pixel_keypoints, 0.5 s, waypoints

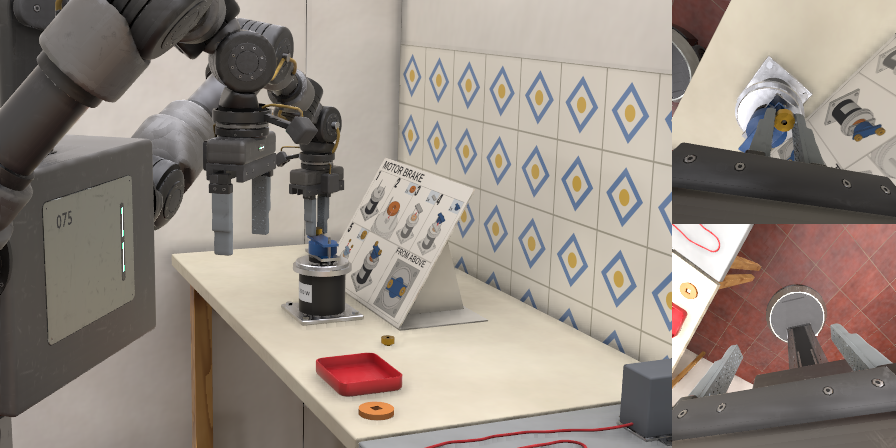R -113 12 1313, -1 98 21, -29 19 -94, 110. L -39 8 2155, -1 98 20, 67 -14 73, 22. Camera 621, 1 -98 -21

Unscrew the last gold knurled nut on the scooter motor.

R406367500425498500386531500 L480416500481500506480509494
